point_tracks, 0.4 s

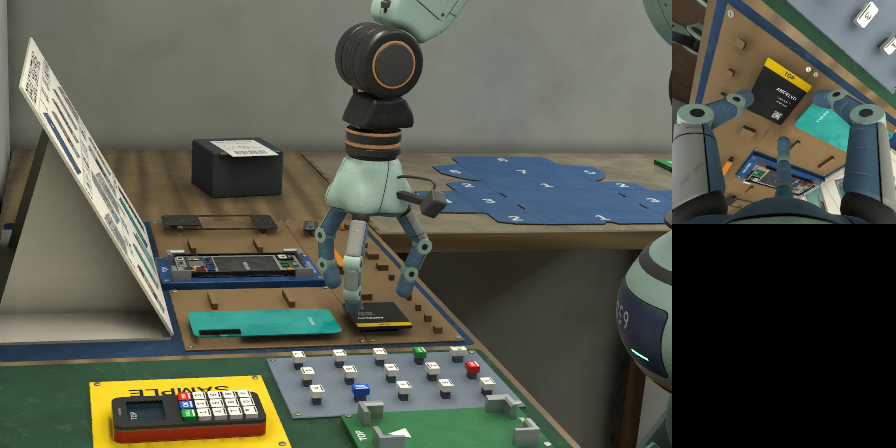R 31 70 1241, -6 96 27, -96 2 -27, 75, tips 0 -47 147, 39 22 146, -39 22 147. Base. Camera 435, 6 -96 -26
0: (369.5, 180.5, 1.209)
1: (403.1, 284.3, 1.254)
2: (321.3, 287.4, 1.228)
3: (0.000, -0.047, 0.147)
4: (0.039, 0.022, 0.146)
5: (-0.039, 0.022, 0.147)
base: (0.000, 0.000, 0.000)

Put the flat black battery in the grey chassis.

0: (372.7, 182.4, 1.206)
1: (406.4, 287.0, 1.249)
2: (324.9, 289.2, 1.226)
3: (0.000, -0.045, 0.147)
4: (0.039, 0.022, 0.147)
5: (-0.039, 0.023, 0.147)
